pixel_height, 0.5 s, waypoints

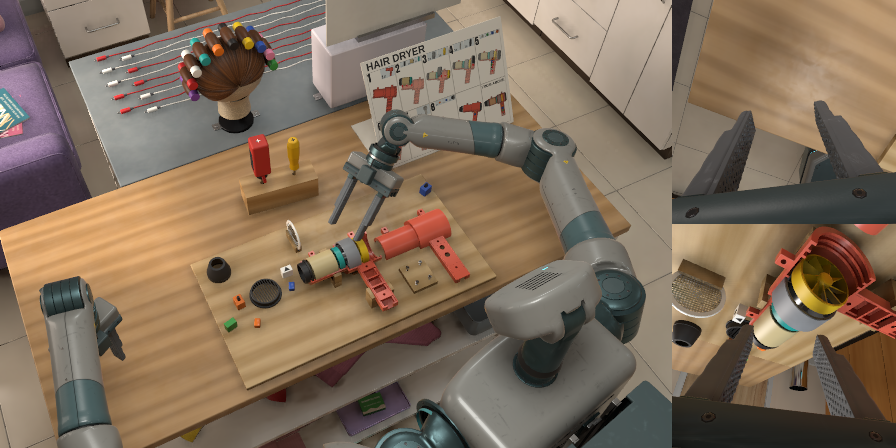R 27 1366 998, -43 75 -50, 77 0 -64, 63. L -448 1321 623, 0 100 0, 54 0 84, 63. Base. Camera 1502, 0 80 59, 100 0 0

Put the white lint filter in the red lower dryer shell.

R333220144524457486491 L105367181 B500500500
